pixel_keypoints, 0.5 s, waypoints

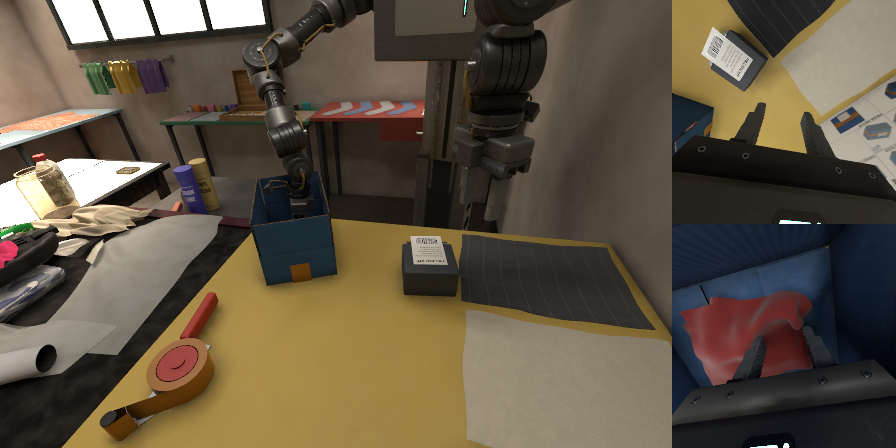R -112 19 957, -4 85 53, -14 -53 84, 52. L 236 -32 518, 9 84 54, 33 49 -81, 50. Base. Camera 1366, -8 -84 -54

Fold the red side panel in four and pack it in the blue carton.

R462459505 B500500500
